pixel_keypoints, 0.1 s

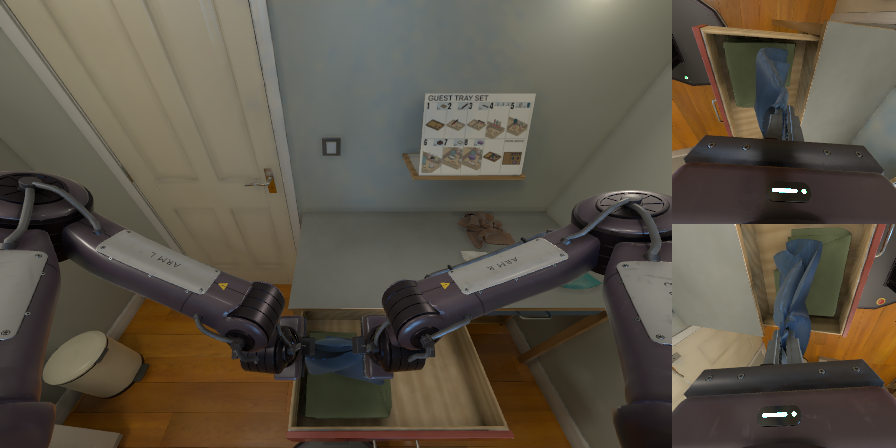R 64 291 542, -18 45 87, 1 89 -46, 6. L -74 292 542, 17 45 88, -1 -89 46, 4. Base. Head 0 43. Camera 1646, 0 -73 -68

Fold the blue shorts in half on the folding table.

R542688499525675500525700493 L451691499469677501468700494 B500500500
